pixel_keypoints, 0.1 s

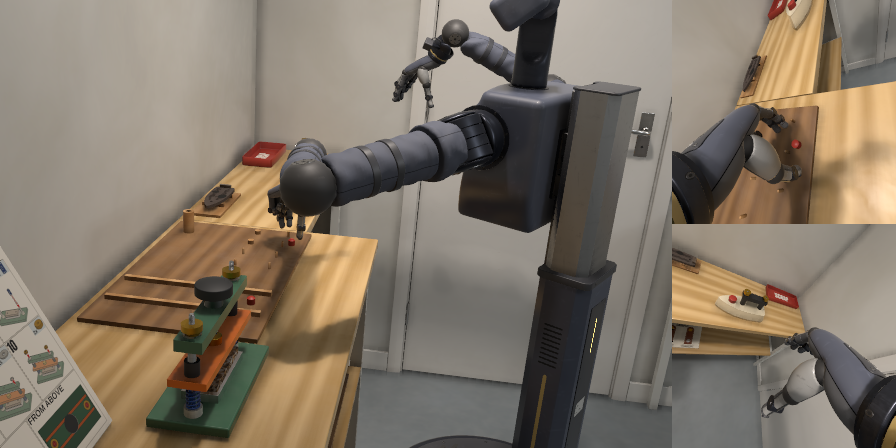R 219 -350 2044, -6 94 33, -77 -25 58, 96, tips 15 -12 123, 21 106 124, 4 106 125, -13 107 122, -28 104 102. L -99 8 1647, -5 94 33, 45 32 -84, 65, tips 15 -7 124, 24 -87 125, 6 -87 125, -10 -40 66, -22 -39 60. Base. Camera 621, 6 -94 -33

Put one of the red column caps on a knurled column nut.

R579251500 L459433504464517504450498504t500500500m500500500r500500500l500500500 B500500500
